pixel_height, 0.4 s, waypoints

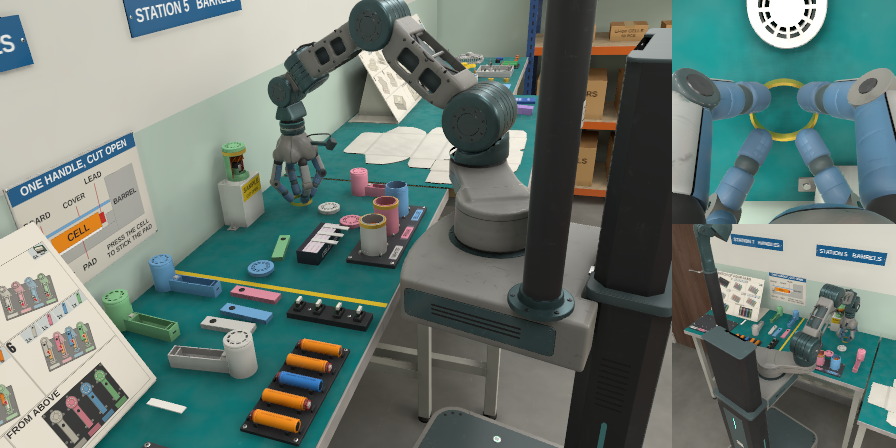R -132 550 1275, 0 100 0, -92 0 -40, 35, tips 0 -27 157, 27 0 157, 0 27 157, -27 0 156. Base. Camera 592, -4 45 89, 100 8 0

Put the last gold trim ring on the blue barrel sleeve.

R327175095500500500485t500510496i484500493m500484493r516500493 B500500500
